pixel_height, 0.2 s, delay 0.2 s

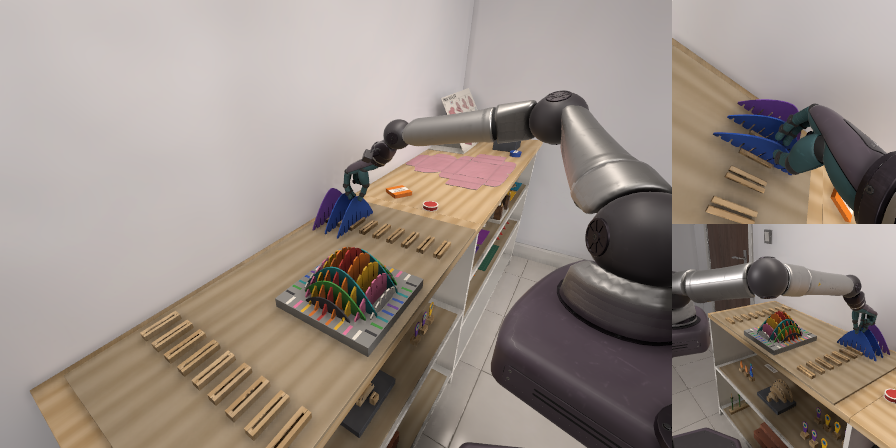R 42 413 942, -6 100 4, -79 -7 61, 14, tips 15 32 124, 24 61 125, 6 61 125, -10 40 66, -21 39 60. Base. Camera 524, -2 48 88, 100 5 0

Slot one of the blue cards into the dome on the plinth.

R355196107500500500501t499499500i500500500m500501499r500500500l500500500 B500500500
